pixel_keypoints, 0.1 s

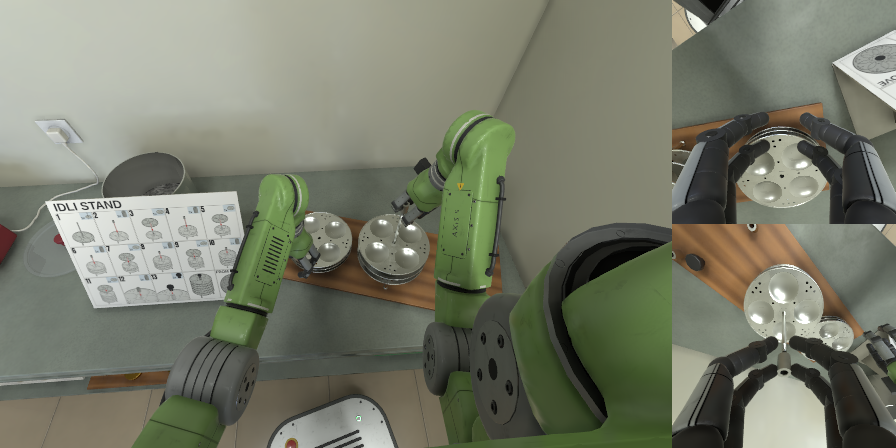R 163 -30 685, -16 34 93, -84 44 -31, 11, tips 18 -13 146, 18 14 147, -18 14 147, -18 -15 147. L -100 98 780, -2 59 81, -91 -35 24, 33, tips 18 25 146, 18 -25 146, -18 -24 146, -18 24 147. Base. Camera 811, 0 -57 -82

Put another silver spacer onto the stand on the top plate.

R597443505580475506566486503t500500500i500500500m500496499r500505498 L454517500448551501469565499t500500500i500500500m500500500r500500500 B500500500
